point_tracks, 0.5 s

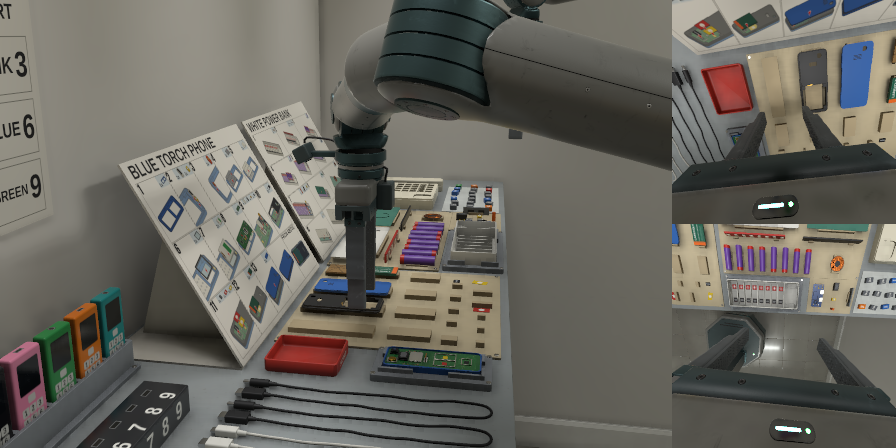R 357 -188 1389, 1 97 25, 31 -25 92, 128. L 37 95 1015, 2 97 25, 21 -25 95, 67. Base. Camera 412, -1 -97 -26
0: (520.6, 64.3, 1.359)
1: (514.5, 132.0, 1.322)
2: (520.0, 122.7, 1.457)
10: (360.3, 207.4, 0.985)
11: (366.3, 279.4, 1.056)
12: (355.4, 299.9, 0.973)
base: (0.000, 0.000, 0.000)

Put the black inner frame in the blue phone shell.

0: (520.7, 64.2, 1.359)
1: (514.5, 131.9, 1.321)
2: (520.1, 122.7, 1.457)
10: (343.2, 212.4, 1.060)
11: (349.4, 278.8, 1.133)
12: (337.5, 298.6, 1.048)
